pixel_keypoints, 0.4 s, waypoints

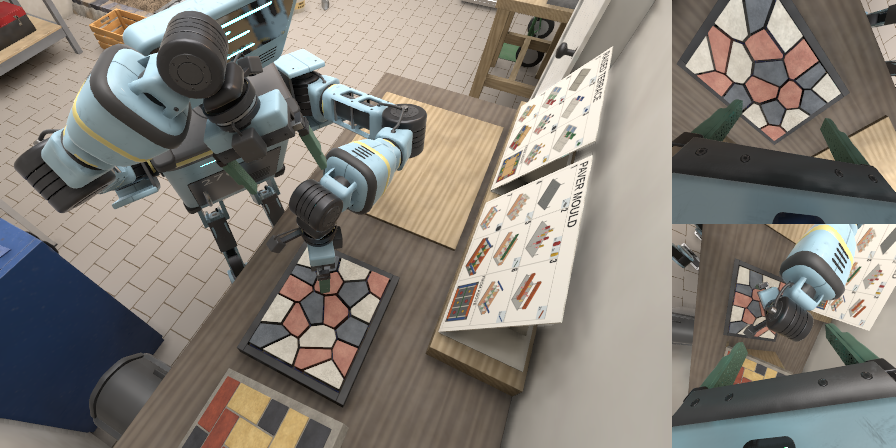R -79 -79 576, 38 52 76, 92 -29 -25, 110. L -33 85 814, 1 56 83, -16 -82 55, 110. Base. Camera 927, -1 -56 -83

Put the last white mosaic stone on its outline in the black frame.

R403334500 L498504508493513506504589507 B500500500
